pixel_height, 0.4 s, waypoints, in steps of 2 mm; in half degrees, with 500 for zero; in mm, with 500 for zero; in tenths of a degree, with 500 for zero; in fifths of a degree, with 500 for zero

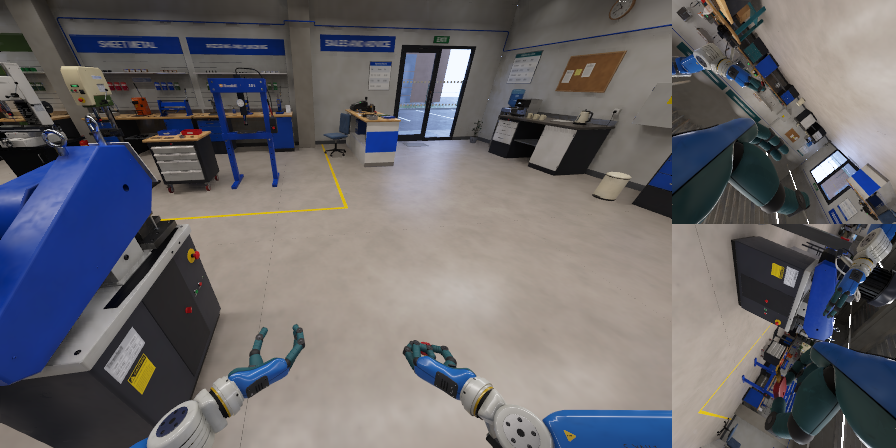R 217 539 310, 16 34 93, -98 0 18, 11, tips 17 27 107, 18 64 108, 6 44 67. L -133 498 311, 0 9 100, -100 0 0, 59, tips 15 -10 125, 21 -84 126, 4 -84 125. Base. Head 0 32. Camera 1489, 0 53 85, 100 0 0

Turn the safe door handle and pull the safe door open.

R424342475500500500497t499501499i501496499m500500500 L279332495500500500501t500500500i500500500m500500500 B573500502
